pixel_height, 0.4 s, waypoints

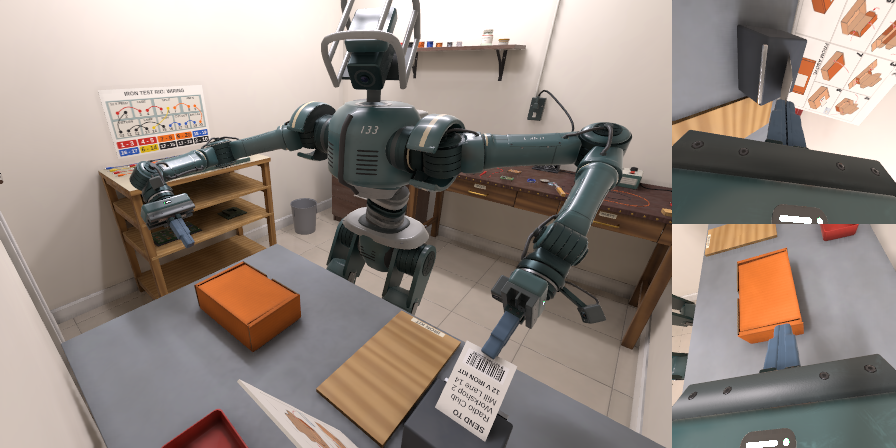R -363 392 706, 59 64 -50, -65 0 -76, 0. L 239 401 374, -62 61 -49, -42 -79 -44, 0. Base. Camera 551, 0 44 90, 100 0 0

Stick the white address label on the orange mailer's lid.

R187241159500500500501 L495337171500500500501 B500500500
